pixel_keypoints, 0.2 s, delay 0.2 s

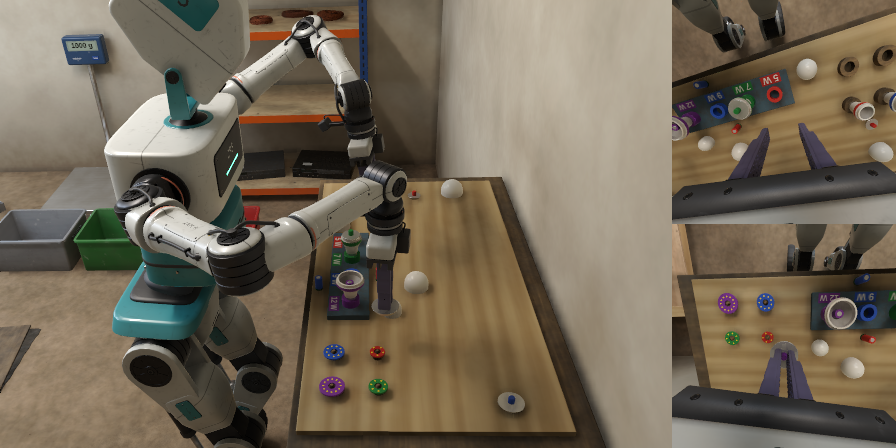R 95 147 1222, 4 85 52, 21 -52 83, 11. L 89 -60 1510, 18 86 48, 18 -51 84, 54. Base. Camera 900, -4 -85 -53

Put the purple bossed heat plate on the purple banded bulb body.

R528502536528583537530573533 L540374555544429554543449556 B500500500
